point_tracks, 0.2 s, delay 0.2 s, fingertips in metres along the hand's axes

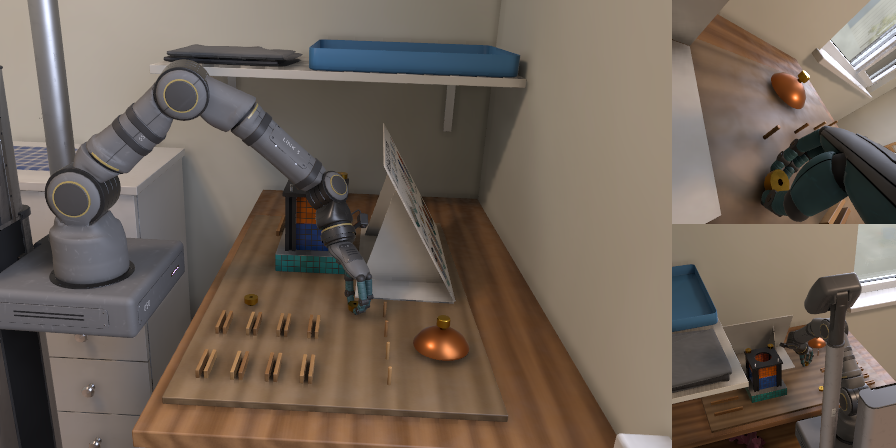R 36 148 1122, -4 94 34, 46 32 -83, 18, tips 13 24 104, 20 54 105, 6 56 105. Base. Camera 1344, 3 -94 -34
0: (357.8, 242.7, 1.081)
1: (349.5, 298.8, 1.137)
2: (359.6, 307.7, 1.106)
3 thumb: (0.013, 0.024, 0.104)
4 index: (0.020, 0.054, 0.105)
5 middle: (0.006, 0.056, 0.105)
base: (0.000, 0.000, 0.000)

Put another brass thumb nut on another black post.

0: (357.7, 228.1, 1.072)
1: (351.6, 286.9, 1.123)
2: (358.1, 292.1, 1.104)
3 thumb: (0.013, 0.031, 0.103)
4 index: (0.020, 0.050, 0.104)
5 middle: (0.006, 0.052, 0.103)
